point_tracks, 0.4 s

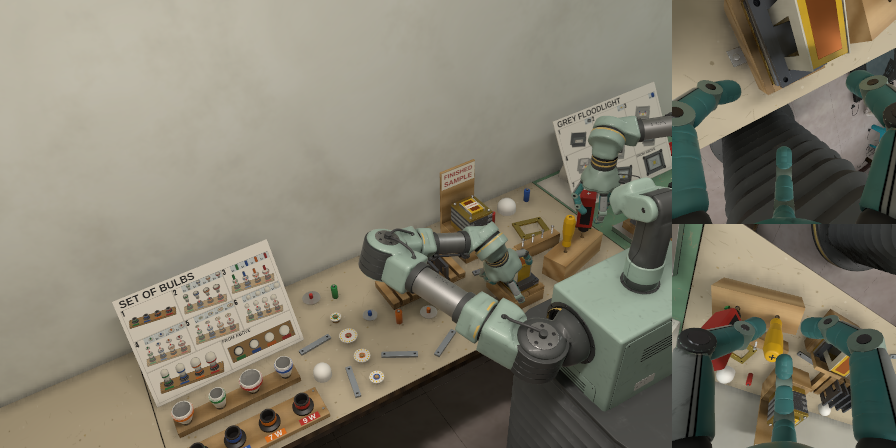R 676 -31 1653, 11 77 63, -89 36 -28, 38, tips 0 -27 146, 23 13 146, -23 14 146. L 462 150 1652, 46 46 76, 63 -77 9, 98, tips 0 68 147, 44 -25 147, -45 -26 147. Base. Camera 1344, -12 -77 -63
0: (600.4, 173.7, 1.577)
1: (602.0, 207.4, 1.661)
2: (585.0, 215.2, 1.645)
3: (0.000, -0.027, 0.146)
4: (0.023, 0.013, 0.146)
5: (-0.023, 0.014, 0.146)
10: (499.3, 261.3, 1.562)
11: (525.2, 262.9, 1.657)
12: (497.8, 298.0, 1.647)
13: (0.000, 0.068, 0.147)
14: (0.044, -0.025, 0.147)
15: (-0.045, -0.026, 0.147)
base: (0.000, 0.000, 0.000)

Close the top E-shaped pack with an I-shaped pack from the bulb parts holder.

0: (600.2, 173.8, 1.577)
1: (601.8, 207.5, 1.660)
2: (584.8, 215.2, 1.644)
10: (470.6, 279.0, 1.511)
11: (468.9, 284.0, 1.634)
12: (469.6, 314.7, 1.592)
13: (0.000, 0.050, 0.147)
14: (0.029, -0.016, 0.147)
15: (-0.030, -0.017, 0.147)
